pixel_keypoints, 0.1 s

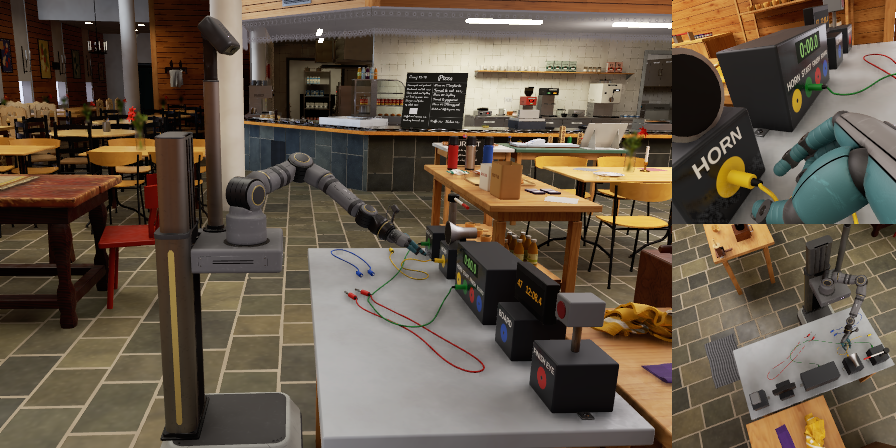R 276 89 1875, 81 53 26, 16 23 -96, 15, tips 13 20 104, 13 58 106, 5 37 62. Base. Camera 588, 2 -97 -23

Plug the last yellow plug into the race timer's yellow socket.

R557494503573526518581531515t500500500i500500500m500500500 B500500500
